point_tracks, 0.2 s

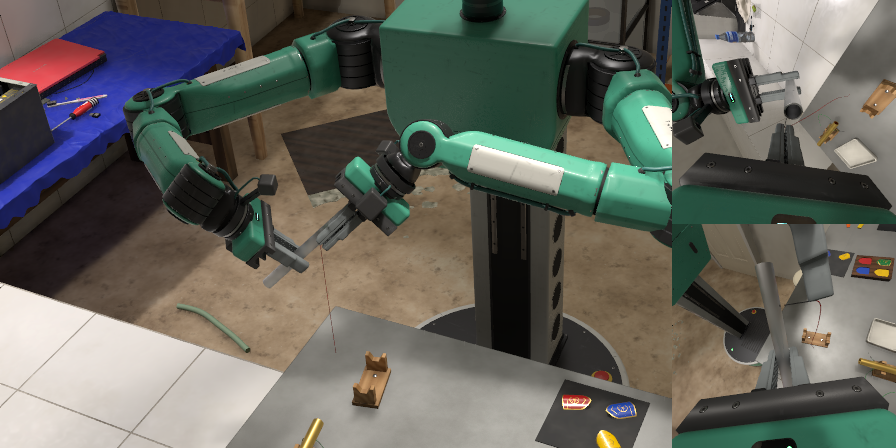R -58 55 1612, 72 48 50, 12 63 -77, 17. L -13 23 1533, -70 66 28, 72 67 21, 2. Camera 1210, -11 -80 -59
0: (239.0, 221.5, 1.552)
1: (296.7, 250.4, 1.627)
2: (298.9, 265.9, 1.598)
10: (383.1, 184.2, 1.499)
11: (331.3, 243.0, 1.535)
12: (320.7, 233.3, 1.531)

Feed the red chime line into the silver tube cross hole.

0: (239.0, 221.6, 1.552)
1: (297.2, 253.9, 1.620)
2: (298.4, 262.3, 1.605)
10: (383.5, 184.0, 1.500)
11: (332.6, 243.5, 1.537)
12: (320.4, 232.3, 1.532)
